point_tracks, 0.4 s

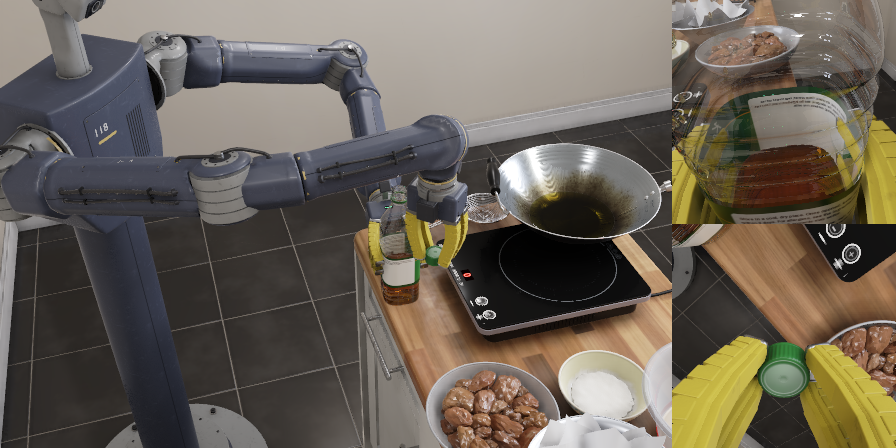R 177 55 1467, 6 79 61, 86 27 -43, 24. L 133 81 1662, 18 78 -61, -98 14 -10, 72. Camera 2097, -5 -78 -62
0: (435.9, 199.8, 1.393)
1: (423.2, 250.3, 1.476)
2: (446.0, 257.5, 1.457)
10: (388.1, 217.2, 1.734)
11: (378.5, 266.5, 1.657)
12: (423.2, 259.6, 1.666)

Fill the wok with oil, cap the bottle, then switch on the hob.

0: (425.7, 153.3, 1.387)
1: (419.1, 210.9, 1.460)
2: (429.8, 208.8, 1.463)
10: (388.2, 217.1, 1.734)
11: (380.8, 266.0, 1.657)
12: (421.0, 259.9, 1.666)
